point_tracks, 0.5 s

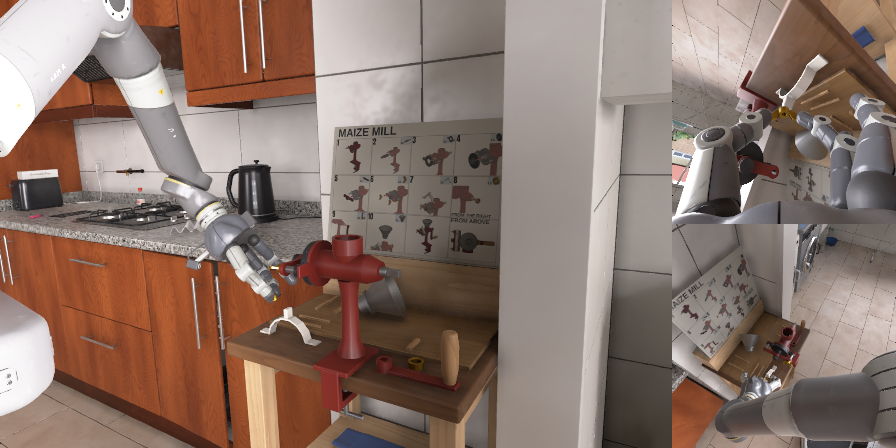R -134 130 946, 63 77 -12, 10 7 99, 32, tips 0 -28 175, 30 94 176, 0 27 178, -30 95 176. Base. Camera 389, -4 -98 -18
0: (231.8, 241.7, 0.960)
1: (264.8, 289.0, 0.920)
2: (271.1, 287.3, 0.971)
3: (0.000, -0.028, 0.175)
4: (0.030, 0.094, 0.176)
5: (0.000, 0.027, 0.178)
6: (-0.030, 0.095, 0.176)
base: (0.000, 0.000, 0.000)

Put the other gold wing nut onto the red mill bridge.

0: (232.6, 241.4, 0.971)
1: (267.0, 285.2, 0.929)
2: (274.0, 283.5, 0.965)
3: (0.000, -0.009, 0.168)
5: (0.000, -0.004, 0.166)
6: (-0.030, 0.096, 0.176)
